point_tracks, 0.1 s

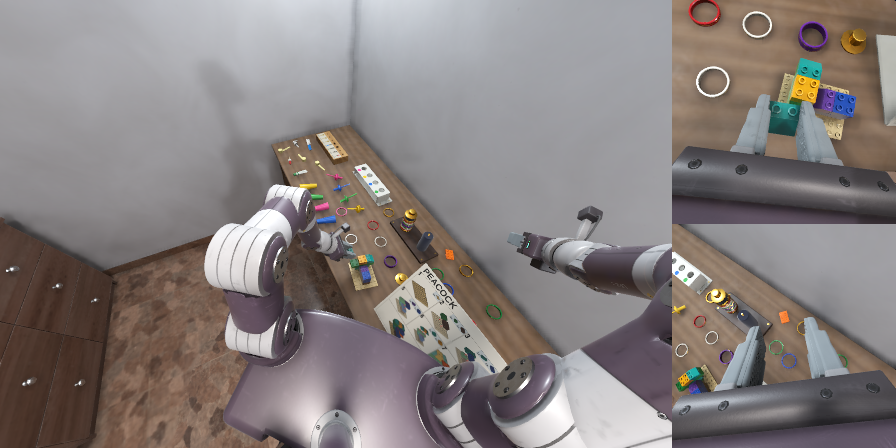R 482 44 573, 23 -12 96, 94 26 -20, 43. L 56 110 892, 61 28 74, 31 77 -55, 31. Base. Camera 905, 0 -60 -80
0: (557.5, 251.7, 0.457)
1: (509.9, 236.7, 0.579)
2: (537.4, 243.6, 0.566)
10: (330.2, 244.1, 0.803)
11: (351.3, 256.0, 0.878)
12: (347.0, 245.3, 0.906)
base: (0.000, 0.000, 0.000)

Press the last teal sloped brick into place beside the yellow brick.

0: (557.5, 251.6, 0.457)
1: (509.9, 236.6, 0.579)
2: (537.3, 243.6, 0.567)
10: (332.9, 247.7, 0.796)
11: (353.2, 257.5, 0.874)
12: (351.8, 253.1, 0.886)
